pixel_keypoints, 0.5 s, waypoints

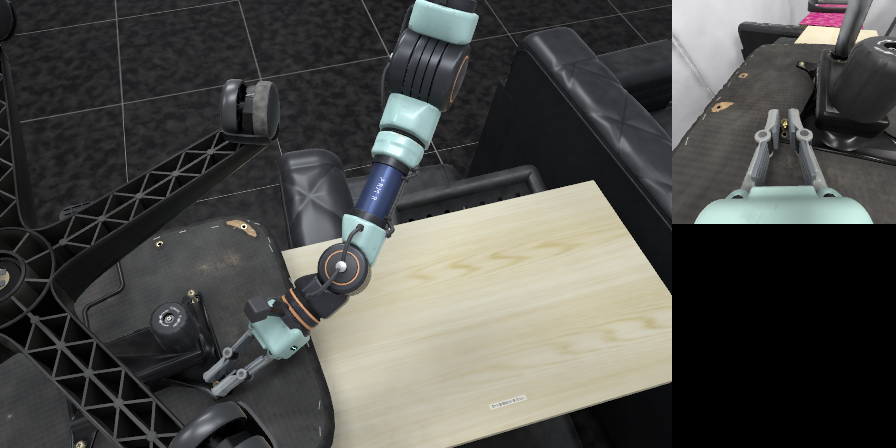R -162 218 743, -75 66 -2, -60 -68 43, 11. Base. Camera 852, 0 -55 -84

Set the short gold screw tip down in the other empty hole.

R449649510389742514382724507 B500500500
